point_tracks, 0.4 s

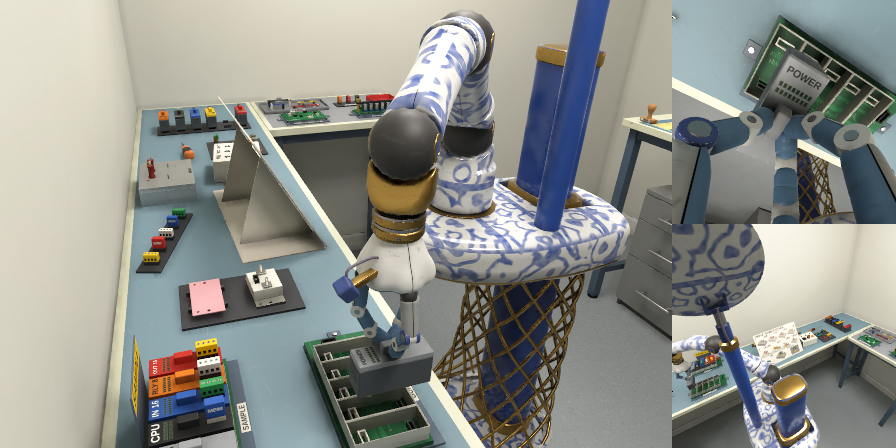R 68 143 647, -1 90 43, -31 -42 85, 5, tips 0 -17 146, 5 5 144, -5 5 145. Base. Camera 578, 0 -89 -45
0: (395.3, 253.7, 0.595)
1: (393.3, 343.6, 0.637)
2: (385.4, 331.7, 0.658)
3: (0.000, -0.017, 0.146)
4: (0.005, 0.005, 0.144)
5: (-0.005, 0.005, 0.145)
base: (0.000, 0.000, 0.000)

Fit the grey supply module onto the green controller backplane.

0: (398.3, 269.8, 0.598)
1: (401.1, 364.8, 0.629)
2: (385.8, 340.6, 0.671)
3: (0.000, 0.011, 0.128)
4: (-0.023, -0.013, 0.118)
5: (0.025, -0.015, 0.116)
